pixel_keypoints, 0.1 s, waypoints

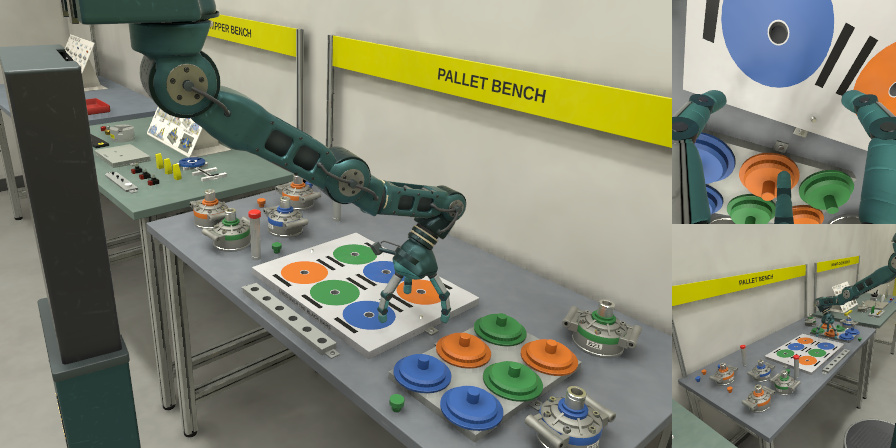R 166 181 1334, -1 90 43, 86 -21 47, 134, tips 0 -76 153, 65 38 153, -65 38 153. Base. Camera 764, 2 -91 -41

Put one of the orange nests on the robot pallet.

R589554495568640507603598506t500513500i483491500m517491500
